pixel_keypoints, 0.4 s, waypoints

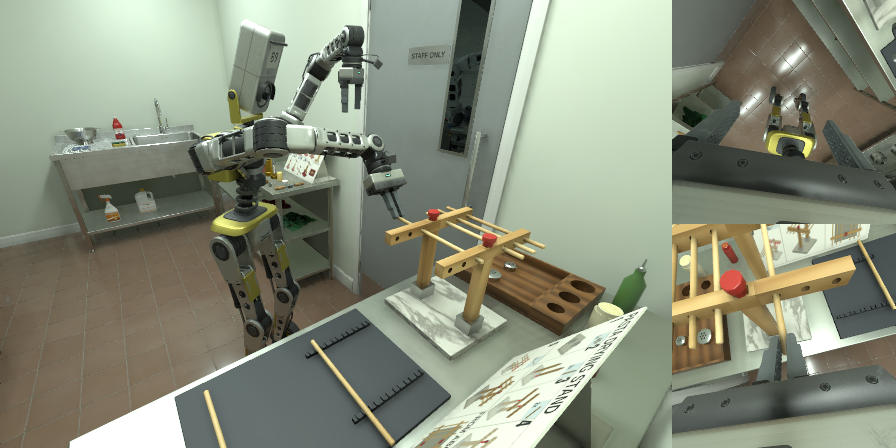R 171 -28 855, 34 93 -17, -86 23 -47, 9. L 54 -404 1065, 0 90 44, -40 40 -83, 110. Base. Camera 602, 0 -90 -44

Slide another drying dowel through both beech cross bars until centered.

R552430469572489466566491470 L515267500
